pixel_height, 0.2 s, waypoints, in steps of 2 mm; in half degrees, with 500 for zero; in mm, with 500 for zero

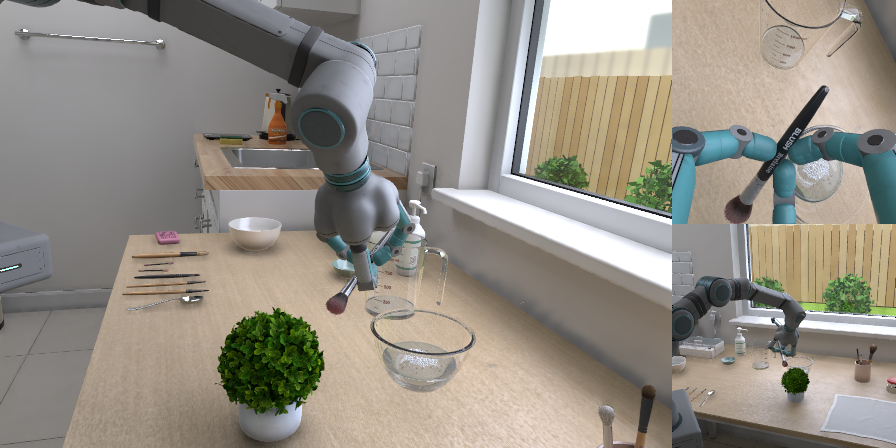R 68 257 736, 26 84 48, 83 7 -56, 12, tips 0 -19 160, 12 8 159, -12 7 159. Camera 1161, 1 25 97, 100 -5 0

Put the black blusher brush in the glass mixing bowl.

R405267455507512496488t500506495i500494498m499495499
